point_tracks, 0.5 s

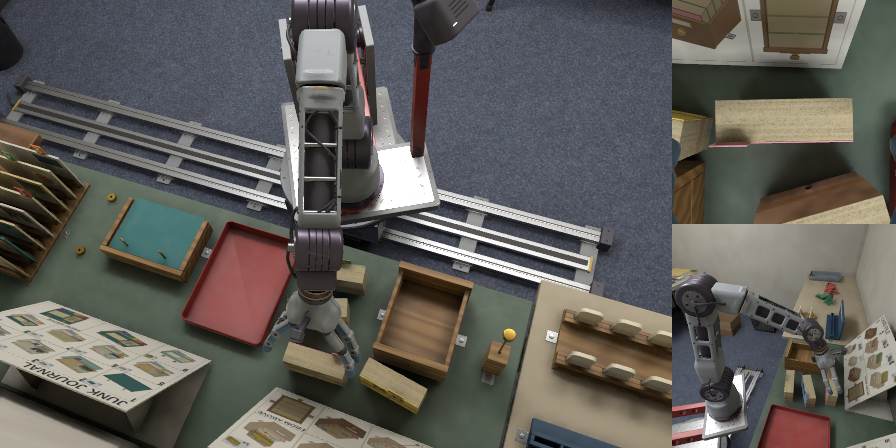R -46 241 1083, -7 81 59, -95 -23 21, 126, tips 18 -80 143, 18 81 143, -18 81 143, -18 -81 143. Base. Camera 1197, -9 -45 -89
0: (313.5, 305.2, 1.012)
1: (347.7, 362.6, 1.067)
2: (274.5, 340.6, 1.099)
3: (0.018, -0.080, 0.143)
4: (0.018, 0.081, 0.143)
5: (-0.018, 0.081, 0.143)
6: (-0.018, -0.081, 0.143)
base: (0.000, 0.000, 0.000)

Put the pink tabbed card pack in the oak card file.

0: (314.3, 307.5, 1.021)
1: (348.2, 364.4, 1.076)
2: (275.6, 342.5, 1.107)
